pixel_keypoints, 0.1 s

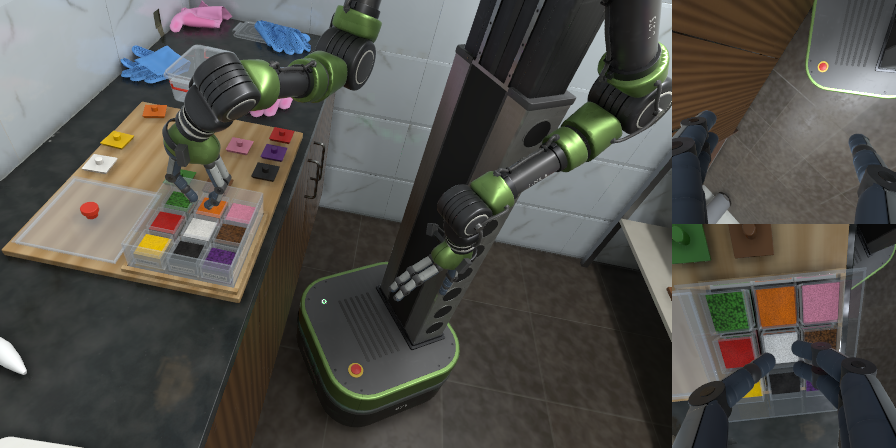R -244 -50 795, -8 71 70, 99 16 -5, 16, tips 0 -17 146, 12 16 146, -12 16 147. L 186 143 950, -45 72 52, 80 8 59, 126, tips 0 75 145, 12 -74 147, -12 -74 147. Base. Camera 1537, 12 -70 -71

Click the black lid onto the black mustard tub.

R382347573380425566398429566i500500500m500500500 L617540500606596500560598500 B500500500
